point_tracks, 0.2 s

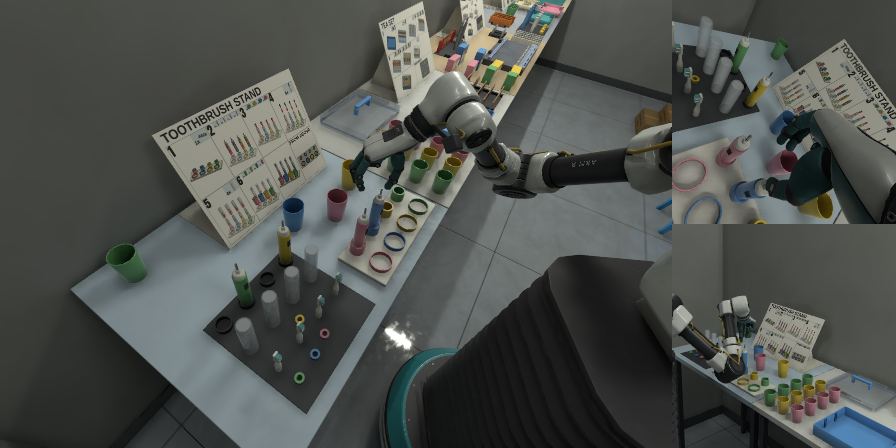R 85 -88 681, -10 65 75, -99 -3 -10, 44, tips 15 17 125, 24 77 125, 6 77 125, -10 40 66, -21 40 59. Base. Camera 643, 8 -65 -76
0: (386.1, 135.7, 0.590)
1: (388.3, 183.5, 0.684)
2: (359.5, 182.3, 0.677)
3: (0.015, 0.017, 0.125)
4: (0.024, 0.077, 0.125)
5: (0.006, 0.077, 0.125)
6: (-0.010, 0.040, 0.066)
7: (-0.021, 0.040, 0.059)
base: (0.000, 0.000, 0.000)

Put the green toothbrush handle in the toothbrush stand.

0: (369.1, 137.6, 0.562)
1: (374.1, 186.4, 0.657)
2: (344.1, 186.5, 0.648)
3: (0.015, 0.017, 0.124)
